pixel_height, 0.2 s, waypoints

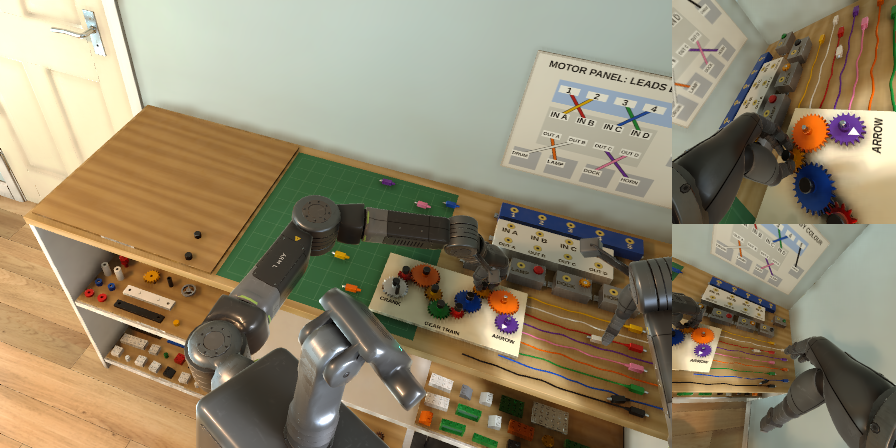R 505 734 513, 0 100 0, 71 0 71, 96, tips 15 -12 123, 21 106 124, 4 106 125, -13 107 122, -28 104 102. L 393 1012 792, 0 100 0, -91 0 -42, 12, tips 15 -33 124, 24 -60 125, 6 -60 126, -10 -41 62, -22 -39 56. Base. Camera 1058, 3 72 69, 100 -4 0

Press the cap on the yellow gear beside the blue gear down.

R623316324500500500500 L484282050500500500488t500496499i500502500m500503499r500499498l500499499 B500500500
